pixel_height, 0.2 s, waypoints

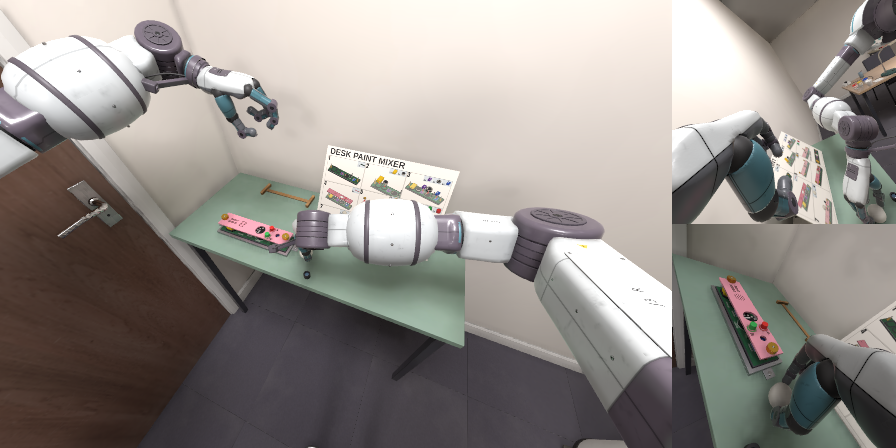R -100 607 439, 0 100 0, -25 0 97, 22, tips 22 28 153, 22 87 154, 9 54 87. L -181 263 555, 42 91 -5, -90 42 13, 20, tips 24 -30 133, 25 -87 135, 9 -54 92. Base. Head 9 48. Camera 647, 0 74 67, 100 0 0

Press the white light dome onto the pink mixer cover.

R300238086500505500485t500510498i501492499m500500496 L263131384500500500501t500501500i501500500m500500500 B500500500 E500500
